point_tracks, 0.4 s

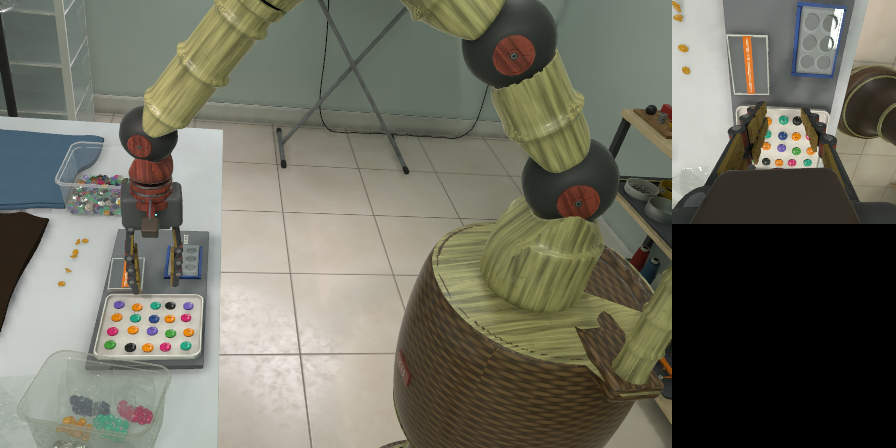R -312 90 1058, -14 80 59, 96 -4 28, 50. Base. Camera 1527, 14 -81 -57
0: (151.8, 219.2, 0.988)
1: (132.9, 276.3, 1.048)
2: (175.5, 273.8, 1.068)
base: (0.000, 0.000, 0.000)

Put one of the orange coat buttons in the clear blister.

0: (127.9, 250.0, 0.930)
1: (121.2, 308.5, 0.994)
2: (142.7, 306.0, 1.005)
